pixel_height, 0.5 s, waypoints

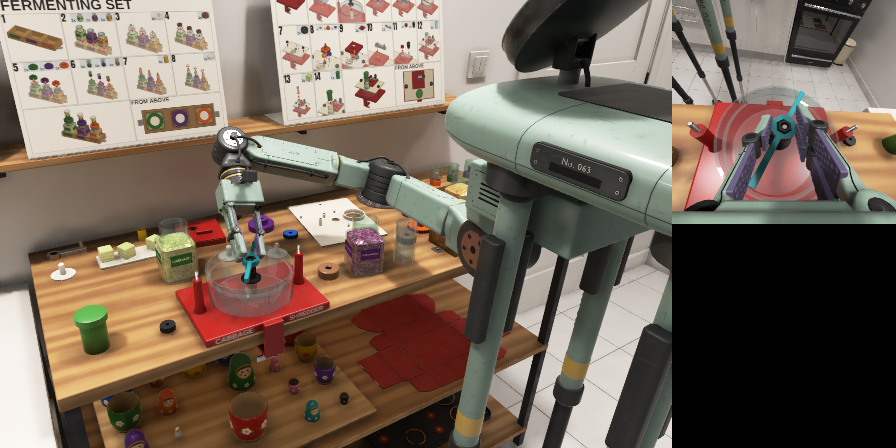R -154 512 922, 27 60 -76, -87 -18 -45, 30. Base. Camera 632, 1 44 90, 100 -3 0

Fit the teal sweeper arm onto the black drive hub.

R249254107500500500470 B500500500
